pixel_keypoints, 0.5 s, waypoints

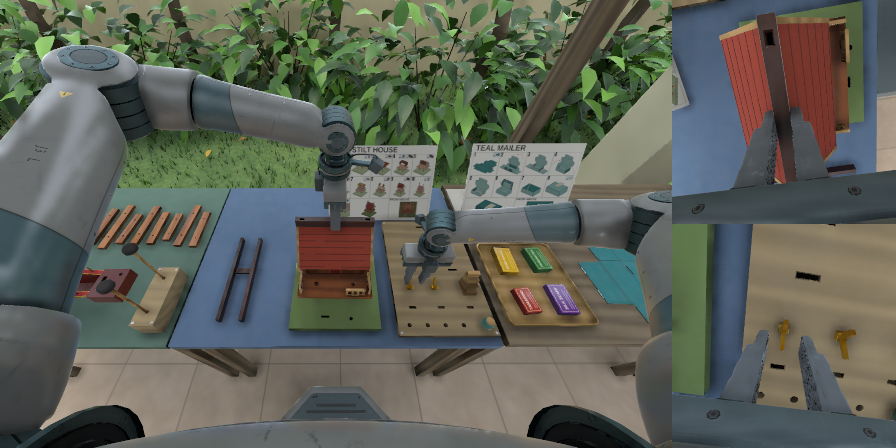R 245 173 766, 0 64 77, 100 0 0, 35. L -1 -5 648, 0 64 77, -1 77 -64, 16. Base. Head 0 50. Camera 1549, 0 -64 -77

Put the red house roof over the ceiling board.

R583559541 L498435472498503463499476489 B500500500
